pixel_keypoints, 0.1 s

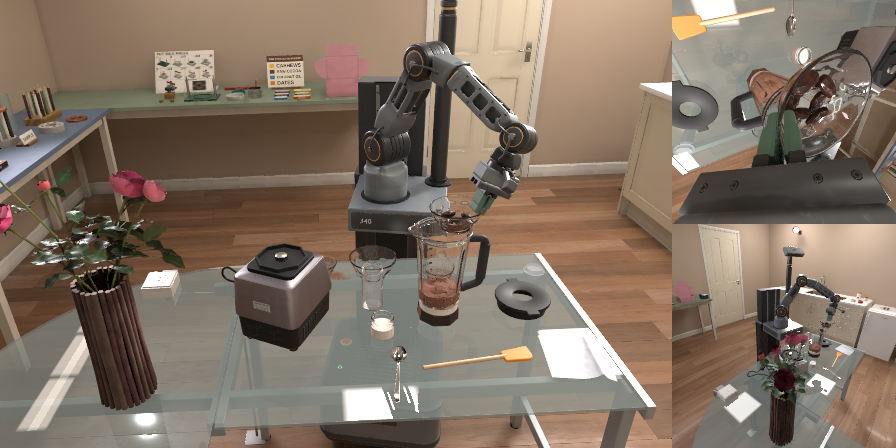R 351 -41 1306, -40 84 35, -90 -30 -30, 5. Base. Camera 927, -3 -89 -45

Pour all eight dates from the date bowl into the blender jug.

R672399504654466506647463509 B500500500
